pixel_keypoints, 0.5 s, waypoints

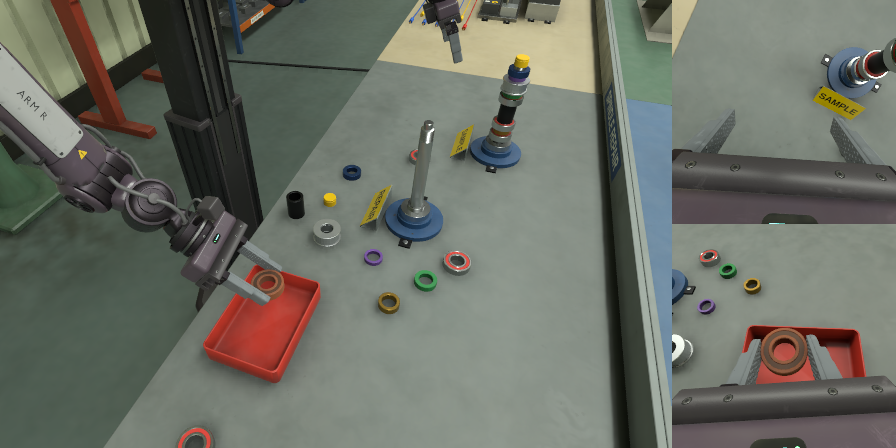R -109 92 696, 76 57 33, -22 70 -68, 50. L 280 -429 1062, 36 65 67, 2 71 -70, 110. Base. Camera 1477, -1 -70 -71

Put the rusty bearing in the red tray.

R355542506425584496411630507 L605160500620252500609217500 B500500500
